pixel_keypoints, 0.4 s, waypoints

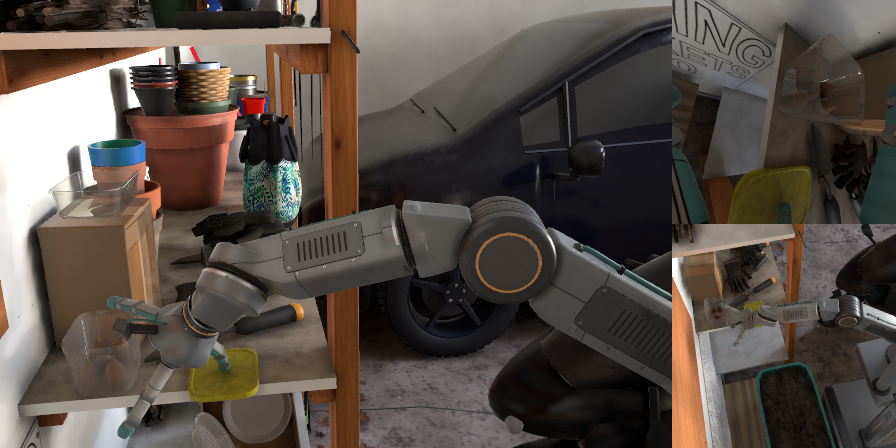R -263 208 930, -58 56 60, 17 -63 76, 142, tips 0 -109 127, 96 55 129, -94 56 129. Camera 516, -2 -95 -30

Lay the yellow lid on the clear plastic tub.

R347660495285789493331654496t500500500i500500500m497496499
